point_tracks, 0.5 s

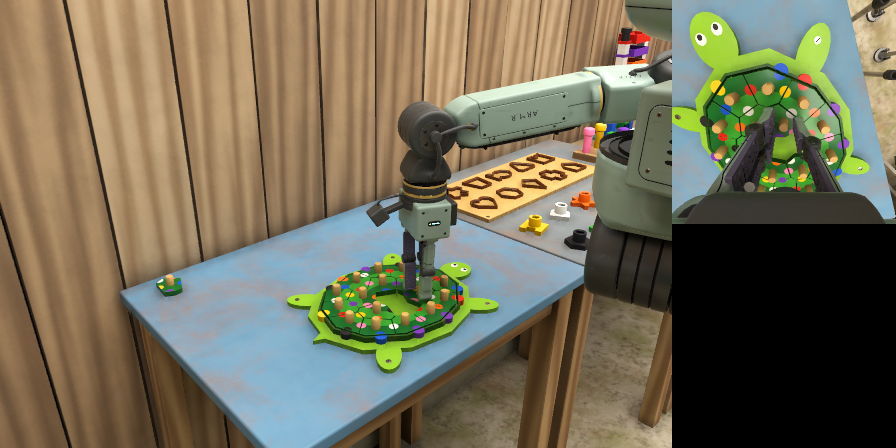R 134 92 897, 3 91 41, 22 39 -89, 23. Base. Camera 497, -3 -91 -41
0: (422.7, 211.6, 0.847)
1: (415.6, 275.5, 0.916)
2: (425.3, 288.8, 0.878)
base: (0.000, 0.000, 0.000)

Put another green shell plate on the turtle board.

0: (423.4, 199.1, 0.843)
1: (416.1, 264.3, 0.911)
2: (426.1, 277.1, 0.873)
